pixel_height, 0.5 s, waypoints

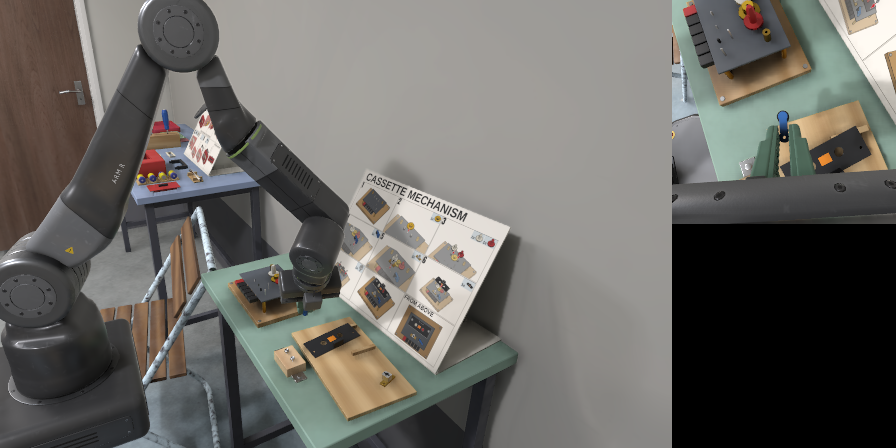R -53 524 789, -12 85 51, 97 0 23, 10. Camera 607, 1 40 92, 100 -2 0

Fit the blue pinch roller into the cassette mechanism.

R267277097500508500497
